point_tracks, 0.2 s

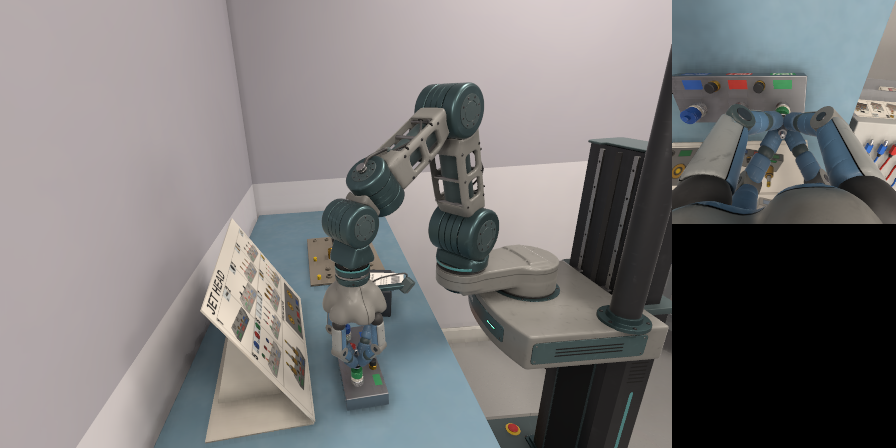R 38 242 686, 6 94 35, -61 31 -73, 8, tips 0 -15 157, 12 0 157, 0 13 158, -15 0 157. Base. Camera 568, -6 -93 -35
0: (352.8, 297.7, 0.645)
1: (359.7, 349.5, 0.697)
2: (351.1, 358.1, 0.676)
3: (0.000, -0.015, 0.157)
4: (0.012, 0.000, 0.157)
5: (0.000, 0.013, 0.158)
6: (-0.015, 0.000, 0.157)
base: (0.000, 0.000, 0.000)

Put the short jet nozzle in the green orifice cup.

0: (352.7, 299.7, 0.646)
1: (358.4, 352.5, 0.695)
2: (352.3, 358.7, 0.680)
3: (0.000, -0.007, 0.154)
4: (0.003, 0.000, 0.152)
5: (0.001, 0.000, 0.151)
6: (-0.006, 0.000, 0.152)
